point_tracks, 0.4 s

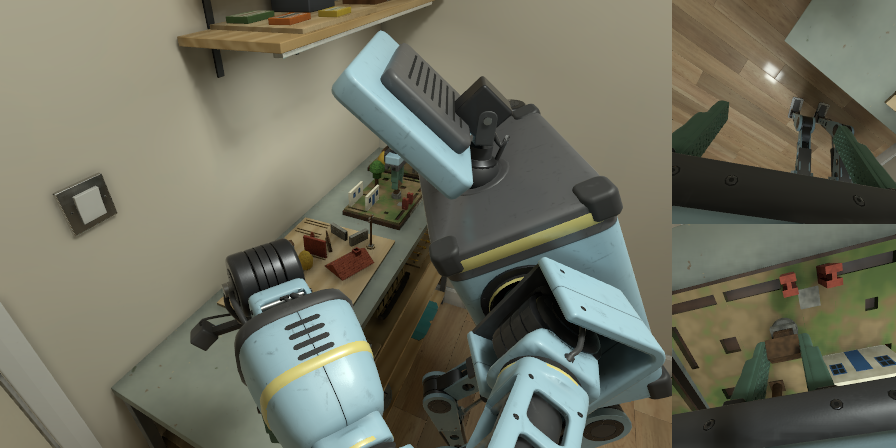R 209 -139 1379, 4 83 56, -50 50 -71, 31. L -67 230 555, 5 83 55, 9 -56 83, 110. Base. Camera 741, -4 -83 -56
0: (397.7, 149.6, 1.312)
1: (399.0, 179.1, 1.397)
2: (393.2, 185.5, 1.361)
10: (275.0, 330.6, 0.488)
11: (294.5, 351.5, 0.608)
12: (276.5, 437.3, 0.501)
base: (0.000, 0.000, 0.000)

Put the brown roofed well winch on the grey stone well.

0: (397.5, 151.8, 1.316)
1: (398.2, 181.8, 1.397)
2: (393.9, 186.6, 1.370)
10: (274.9, 330.6, 0.488)
11: (294.5, 351.5, 0.608)
12: (276.5, 437.3, 0.501)
